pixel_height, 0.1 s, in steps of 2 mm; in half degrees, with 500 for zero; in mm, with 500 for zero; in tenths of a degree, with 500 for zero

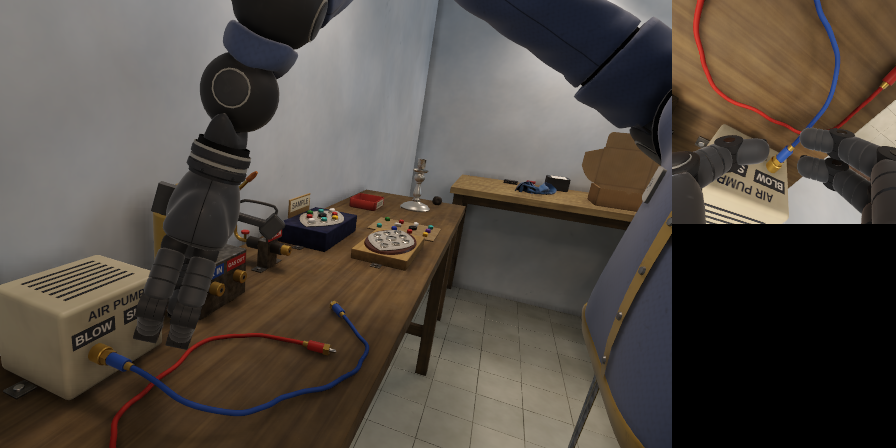R -163 248 398, -25 96 -8, 18 -3 -98, 28, tips 0 -26 159, 15 24 160, -15 24 160. Base. Camera 1136, 3 28 96, 100 -9 0

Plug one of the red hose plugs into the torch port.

R189318445505475520501t500500500i500501500m500500500 B500500500
